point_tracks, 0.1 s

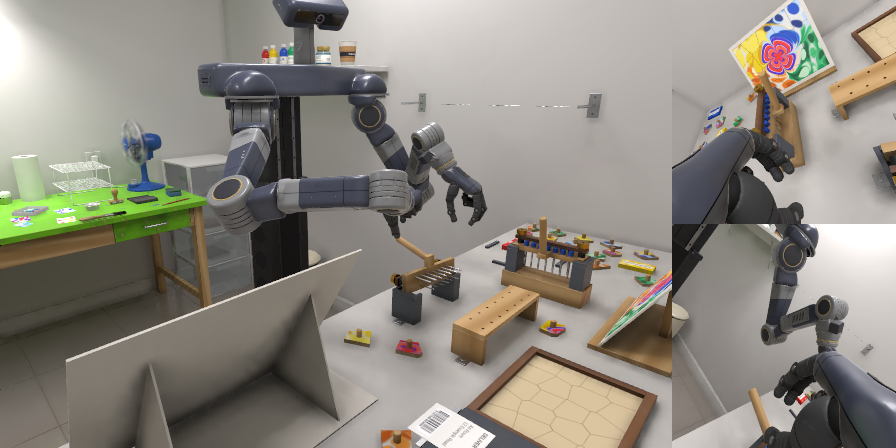R 139 3 981, 19 69 70, 20 -73 66, 31, tips 15 24 124, 24 70 125, 7 70 126, -10 40 66, -21 39 59. L 340 -14 1164, 1 96 30, -88 -14 46, 31, tips 15 -24 124, 24 -70 126, 6 -70 125, -10 -40 66, -22 -39 59. Base. Camera 509, -1 -96 -29
0: (391.5, 184.4, 0.896)
1: (395.7, 232.8, 0.964)
2: (398.2, 216.2, 0.997)
3: (0.015, 0.024, 0.124)
4: (0.024, 0.070, 0.125)
5: (0.007, 0.070, 0.126)
6: (-0.010, 0.040, 0.066)
7: (-0.021, 0.039, 0.059)
10: (465.8, 173.2, 1.129)
11: (452.7, 216.5, 1.176)
12: (471.9, 218.9, 1.153)
13: (0.015, -0.024, 0.124)
14: (0.024, -0.070, 0.126)
15: (0.006, -0.070, 0.125)
16: (-0.010, -0.040, 0.066)
17: (-0.022, -0.039, 0.059)
base: (0.000, 0.000, 0.000)

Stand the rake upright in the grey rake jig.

0: (387.4, 188.6, 0.902)
1: (393.7, 233.0, 0.978)
2: (398.5, 215.4, 1.006)
3: (0.016, 0.024, 0.124)
10: (465.8, 173.2, 1.129)
11: (452.8, 216.5, 1.176)
12: (471.9, 218.9, 1.153)
15: (0.006, -0.069, 0.125)
17: (-0.021, -0.039, 0.059)
